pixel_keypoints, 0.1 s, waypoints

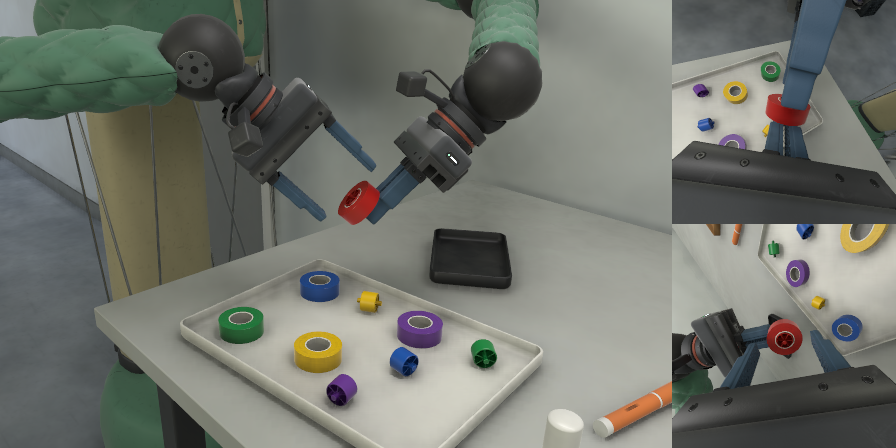R 5 -45 721, 70 61 37, -70 69 17, 72. L 44 -17 740, -70 70 17, -14 -37 92, 5. Camera 392, 0 -93 -37

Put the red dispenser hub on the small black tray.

R385278467493346469437431469 L624362510560470531562480538
